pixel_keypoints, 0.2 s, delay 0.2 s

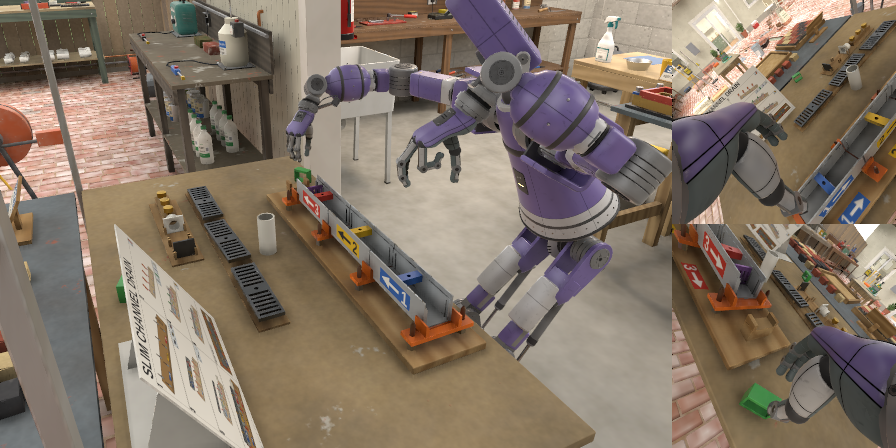R -109 -223 1757, 0 88 47, -54 40 -74, 36, tips 15 21 125, 23 72 126, 6 72 126, -10 40 66. L 178 -88 1032, 1 88 47, 99 -6 9, 78, tips 15 0 124, 24 -93 125, 6 -93 125, -10 -40 66. Base. Camera 728, 0 -88 -47

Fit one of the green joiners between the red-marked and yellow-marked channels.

R464360511470408510460417510t500499500i500500500m500500500r500500499 L597337500618427500565431500t500500500i500500500m500500500r500500499 B500500500
